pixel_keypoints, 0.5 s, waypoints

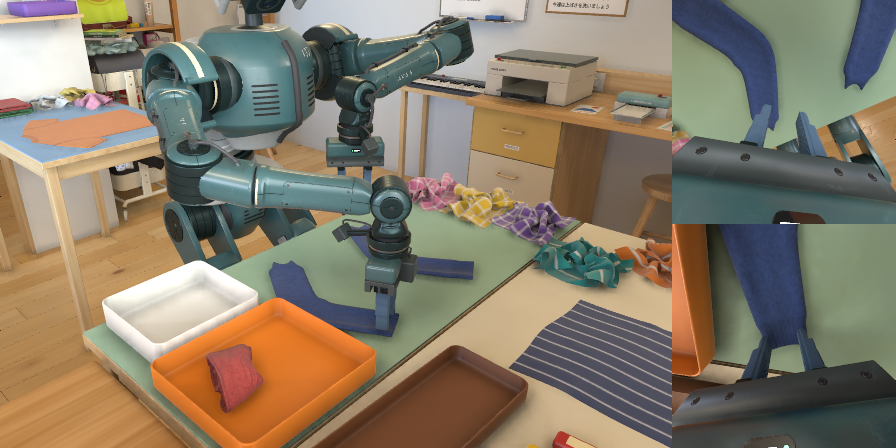R 83 151 947, 1 90 43, 31 -41 86, 37. L 37 -55 1154, 0 90 44, -100 3 -6, 36. Base. Camera 565, -1 -91 -42

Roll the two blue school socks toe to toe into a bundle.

R551539500 L452428463440515461469511467 B500500500
